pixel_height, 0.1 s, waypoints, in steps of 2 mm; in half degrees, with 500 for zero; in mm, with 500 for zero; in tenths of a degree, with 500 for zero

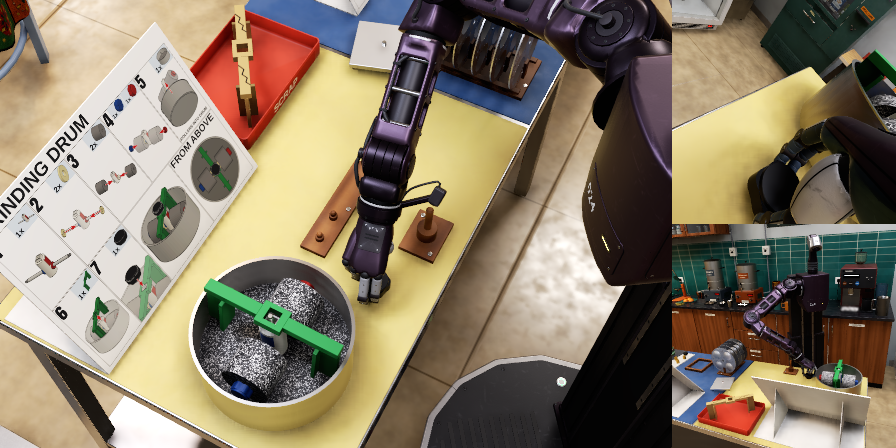R 50 1197 660, 0 100 0, -29 0 -96, 41, tips 13 12 104, 20 65 105, 6 65 105, -8 36 47, -18 35 43. Base. Camera 2060, -1 84 54, 100 1 0

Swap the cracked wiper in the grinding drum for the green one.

R374280433500500500508t500495500i499504500m500504500r500500500l500500500 B500500500
